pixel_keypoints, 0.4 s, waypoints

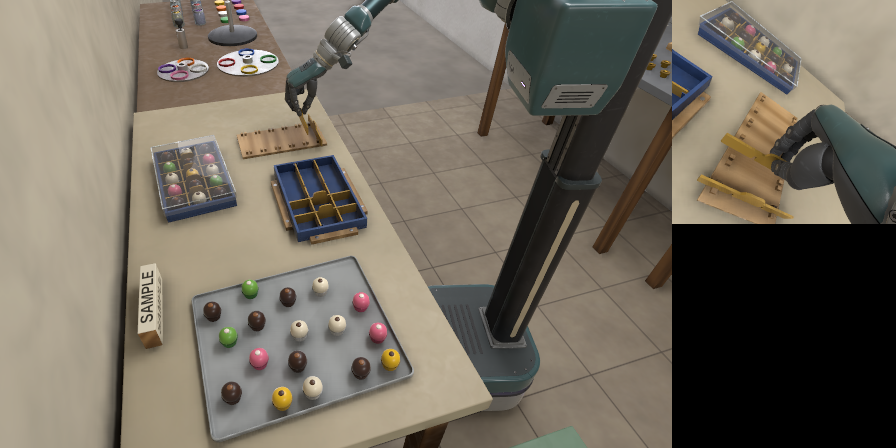R -98 -315 1243, -9 74 66, -96 11 -26, 0, tips 15 38 125, 24 51 126, 6 52 126, -10 42 57, -22 41 52. Base. Camera 1559, 0 -73 -68

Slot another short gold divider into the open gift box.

R468270459469334461462334465t502514495i498493497m499494496r499501499l500500500 B500500500
